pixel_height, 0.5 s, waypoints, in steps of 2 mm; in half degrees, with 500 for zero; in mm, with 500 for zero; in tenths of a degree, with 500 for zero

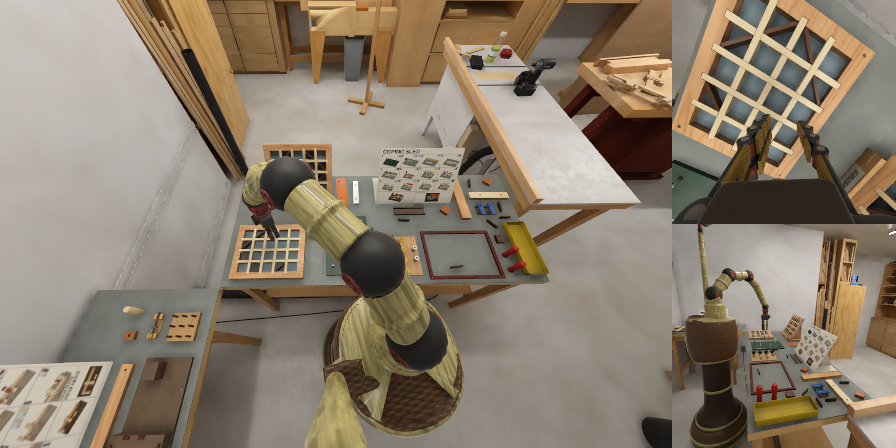R -298 940 491, -1 100 0, -56 0 83, 42. Base. Camera 1890, 0 87 50, 100 -1 0

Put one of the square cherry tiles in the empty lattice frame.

R313219494500535499513 B500500500
